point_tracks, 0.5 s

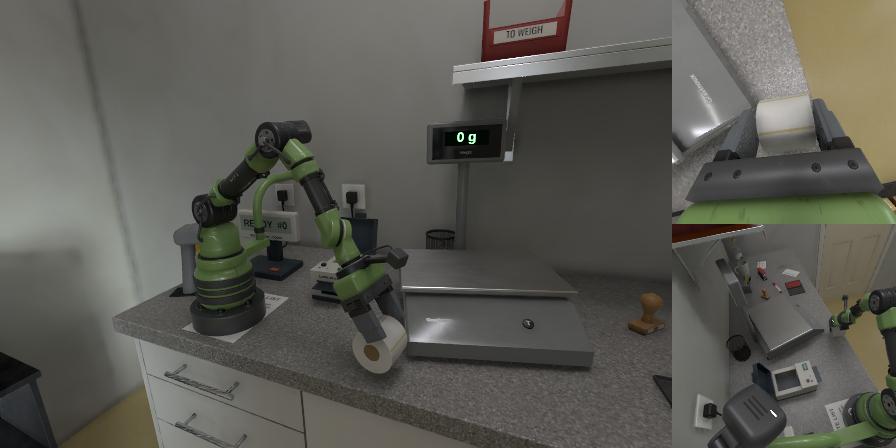R 84 173 572, 47 88 -9, -57 22 -79, 65. Camera 419, -5 -97 -25
0: (350.2, 261.1, 0.583)
1: (393.5, 311.6, 0.606)
2: (371.3, 334.3, 0.538)

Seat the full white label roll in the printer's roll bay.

0: (339.4, 217.0, 0.629)
1: (371.0, 263.9, 0.678)
2: (369.3, 277.3, 0.600)
